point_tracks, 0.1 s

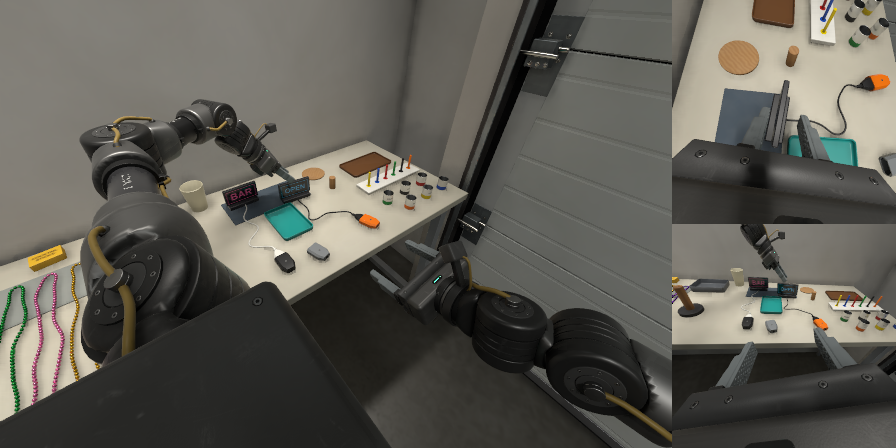R 109 70 514, -49 -30 82, 77 -59 25, 80. L -157 -156 886, 56 36 74, 49 57 -65, 40. Camera 1368, 0 -75 -66
0: (447.0, 293.1, 0.416)
1: (374.1, 277.7, 0.501)
2: (412.6, 244.1, 0.526)
10: (257.5, 153.9, 0.797)
11: (289.8, 178.8, 0.867)
12: (282.8, 170.2, 0.906)

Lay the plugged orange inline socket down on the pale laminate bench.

0: (447.1, 293.2, 0.416)
1: (374.2, 277.7, 0.501)
2: (412.7, 244.1, 0.526)
10: (260.8, 157.2, 0.811)
11: (292.1, 181.1, 0.882)
12: (285.6, 173.3, 0.918)
